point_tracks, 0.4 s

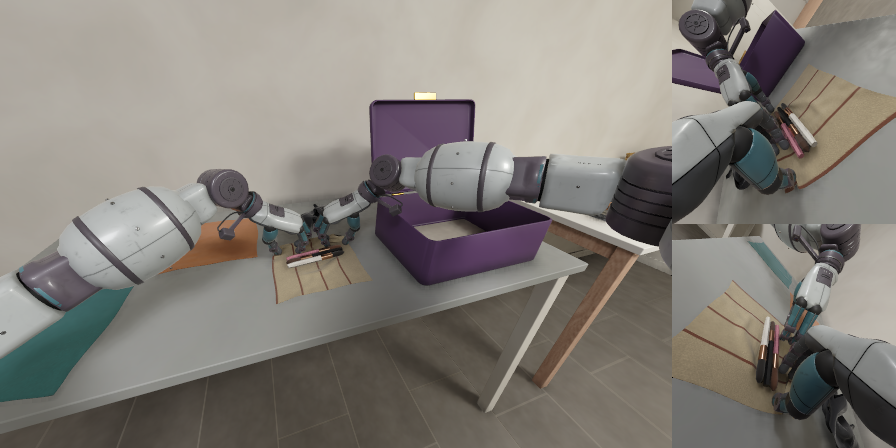R 0 48 733, -11 73 67, -99 -2 -14, 36, tips 21 30 153, 30 86 154, 6 86 154. L -137 69 692, -6 66 75, -97 15 -21, 36, tips 21 -30 153, 30 -86 154, 6 -86 154. Base. Head -16 28. Camera 1213, 0 -88 -47
0: (339.9, 208.2, 0.652)
1: (344.2, 238.9, 0.737)
2: (325.9, 238.7, 0.729)
3: (0.021, 0.030, 0.153)
4: (0.030, 0.086, 0.154)
5: (0.006, 0.086, 0.154)
10: (282.8, 218.6, 0.602)
11: (277.2, 248.7, 0.686)
12: (296.9, 245.4, 0.697)
13: (0.021, -0.030, 0.153)
14: (0.030, -0.086, 0.154)
15: (0.006, -0.086, 0.154)
base: (0.000, 0.000, 0.000)
head: (-0.281, 0.485)

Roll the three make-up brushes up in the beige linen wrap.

0: (341.7, 210.4, 0.641)
1: (345.9, 241.4, 0.725)
2: (327.4, 241.3, 0.717)
3: (0.022, 0.030, 0.153)
4: (0.030, 0.085, 0.154)
10: (283.5, 221.1, 0.591)
11: (277.6, 251.4, 0.675)
12: (297.8, 247.9, 0.686)
